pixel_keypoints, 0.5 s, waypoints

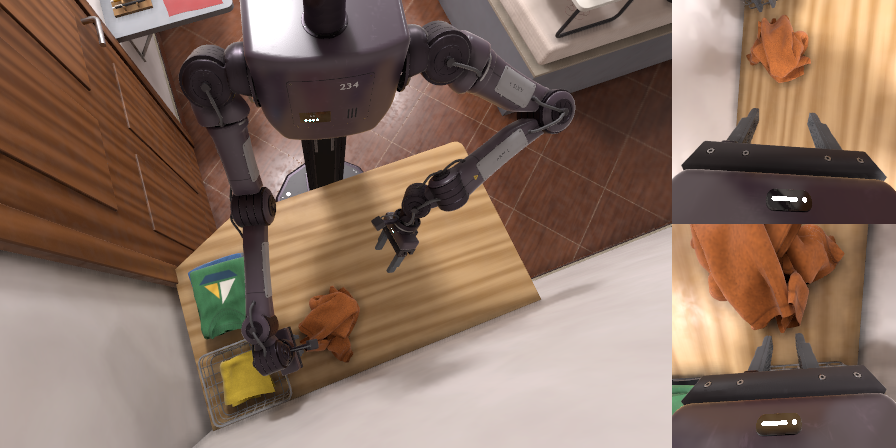R -113 353 1040, 18 19 96, 35 91 -24, 33. L 136 91 982, -27 70 66, -32 -71 63, 70. Base. Camera 1159, 1 -26 -96

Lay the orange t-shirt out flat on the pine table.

R454684549464663543469688544 L565502500542529500555567500 B500500500
